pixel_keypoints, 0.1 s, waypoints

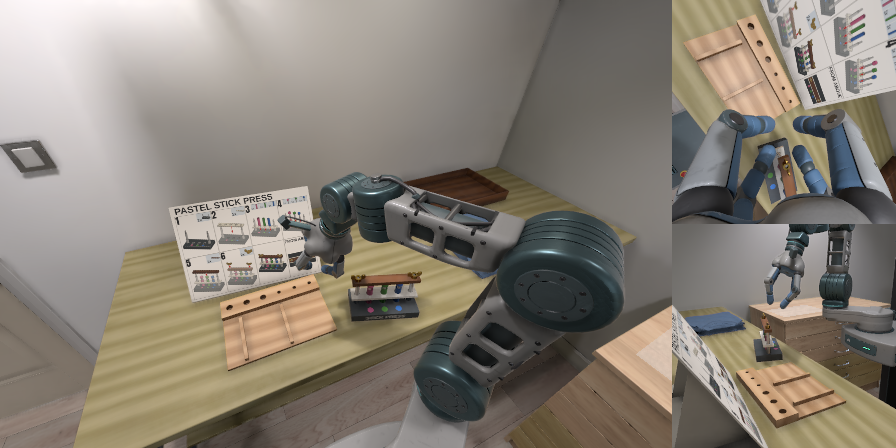R -42 84 678, -24 49 84, 77 -43 47, 40, tips 0 -29 158, 29 0 157, 0 30 157, -29 0 157. Base. Camera 725, 0 -79 -61

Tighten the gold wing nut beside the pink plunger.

done
